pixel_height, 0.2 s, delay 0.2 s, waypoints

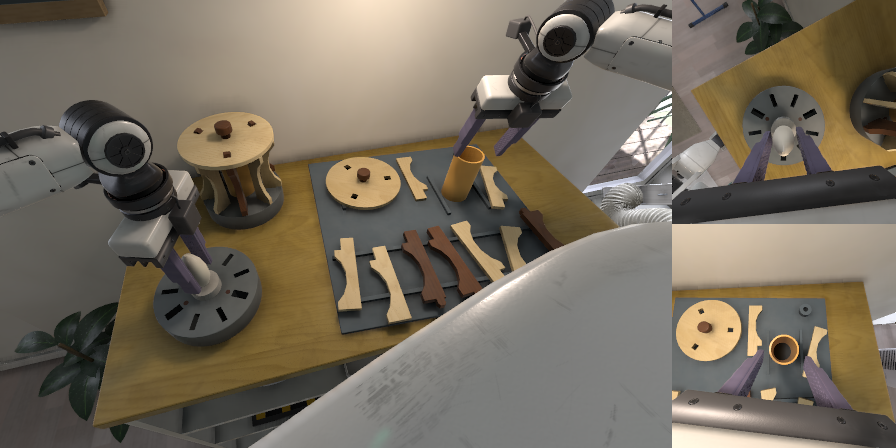R 289 377 514, -1 94 34, 100 0 2, 73. L -230 440 264, 0 100 0, 6 0 100, 45. Base. Head -32 50. Camera 533, 0 77 64, 100 0 0

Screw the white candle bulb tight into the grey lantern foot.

R478147157 L196272093500402500500 E501500
